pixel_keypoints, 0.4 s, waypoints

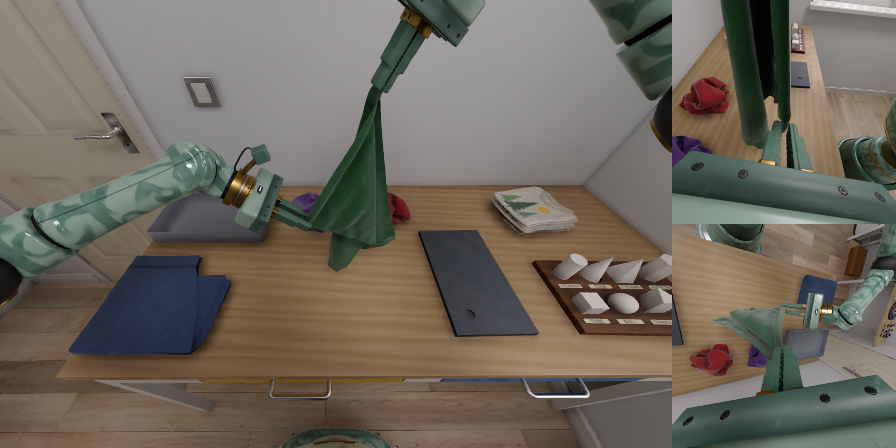R 66 -200 322, -48 64 60, -83 -9 -56, 2. L -63 -5 470, 81 42 41, -10 79 -61, 9. Base. Head 0 46. Camera 598, 0 -70 -72

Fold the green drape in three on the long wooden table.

R632131520562284517553274532 L401427448458480491460467481 B500500500
